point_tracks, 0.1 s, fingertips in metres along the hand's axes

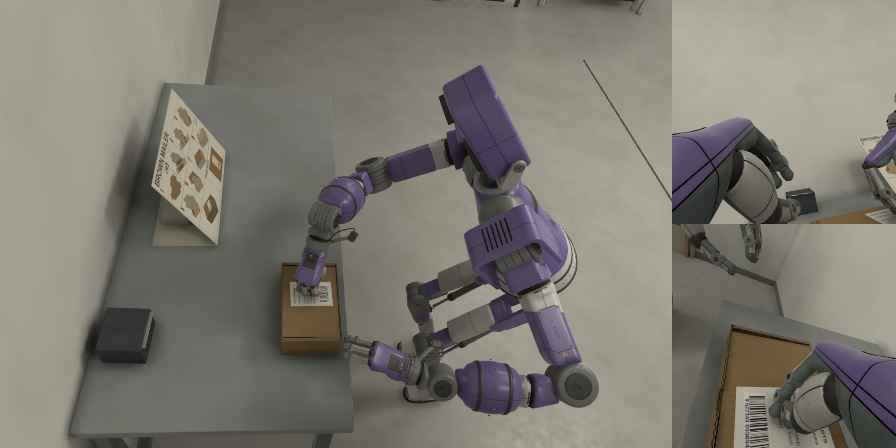R -58 184 1378, 0 64 77, -41 70 -59, 0, tips 14 56 118, 23 47 123, 3 45 123, -12 48 120. L 39 287 1210, -79 -10 60, 52 42 75, 20, tips 15 -29 124, 21 -64 125, 4 -65 125, -12 -65 121. Base. Camera 2054, 11 -63 -77
0: (312.2, 265.1, 1.286)
1: (315.4, 287.9, 1.384)
2: (312.2, 293.6, 1.372)
3 thumb: (0.014, 0.056, 0.118)
4 index: (0.023, 0.047, 0.123)
5 middle: (0.003, 0.045, 0.123)
6 ring: (-0.012, 0.048, 0.120)
10: (394.7, 356.0, 1.138)
11: (355.4, 345.2, 1.225)
12: (347.1, 341.2, 1.195)
13 thumb: (0.015, -0.029, 0.124)
14 index: (0.021, -0.064, 0.125)
15 middle: (0.004, -0.065, 0.125)
16 ring: (-0.012, -0.065, 0.121)
base: (0.000, 0.000, 0.000)

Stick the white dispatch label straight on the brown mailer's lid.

0: (299.6, 264.9, 1.285)
1: (303.8, 287.6, 1.382)
2: (300.5, 293.4, 1.371)
3 thumb: (0.011, 0.042, 0.124)
4 index: (0.024, 0.050, 0.124)
5 middle: (0.000, 0.053, 0.127)
6 ring: (-0.013, 0.052, 0.122)
10: (394.3, 356.2, 1.138)
11: (355.1, 345.4, 1.225)
12: (346.7, 341.4, 1.195)
15 middle: (0.005, -0.065, 0.125)
16 ring: (-0.013, -0.065, 0.121)
